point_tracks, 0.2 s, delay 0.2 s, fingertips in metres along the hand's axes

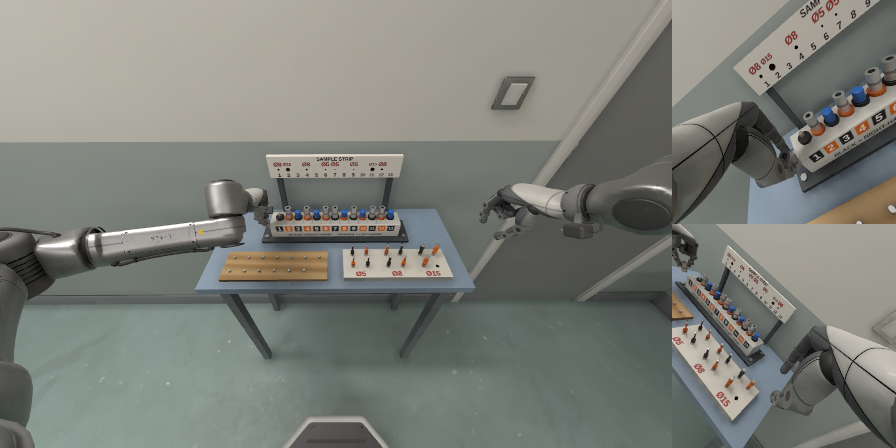R 357 5 520, -7 57 82, -34 -78 52, 17, tips 15 28 134, 17 73 135, 7 47 80, -11 44 72. L -226 -20 725, 0 60 80, 0 80 -60, 6, tips 16 -34 134, 17 -64 135, 7 -48 70, -11 -45 61. Base. Head 0 43. Camera 594, 0 -72 -69
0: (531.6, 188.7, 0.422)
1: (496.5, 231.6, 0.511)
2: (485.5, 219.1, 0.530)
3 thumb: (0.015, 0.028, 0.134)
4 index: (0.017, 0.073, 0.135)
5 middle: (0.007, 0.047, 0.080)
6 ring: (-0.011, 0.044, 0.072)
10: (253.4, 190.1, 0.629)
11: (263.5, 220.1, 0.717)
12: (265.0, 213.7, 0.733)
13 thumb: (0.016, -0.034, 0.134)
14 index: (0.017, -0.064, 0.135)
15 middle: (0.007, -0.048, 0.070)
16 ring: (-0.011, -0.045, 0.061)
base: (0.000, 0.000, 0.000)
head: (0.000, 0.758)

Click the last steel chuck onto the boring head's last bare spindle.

0: (531.8, 188.9, 0.422)
1: (496.8, 231.8, 0.510)
2: (485.5, 219.1, 0.529)
4 index: (0.016, 0.074, 0.135)
5 middle: (0.006, 0.047, 0.080)
10: (266.5, 180.3, 0.646)
11: (275.3, 207.9, 0.743)
12: (276.1, 203.0, 0.753)
13 thumb: (0.017, -0.045, 0.131)
14 index: (0.018, -0.053, 0.132)
15 middle: (0.007, -0.049, 0.068)
16 ring: (-0.011, -0.046, 0.060)
head: (-0.001, 0.756)
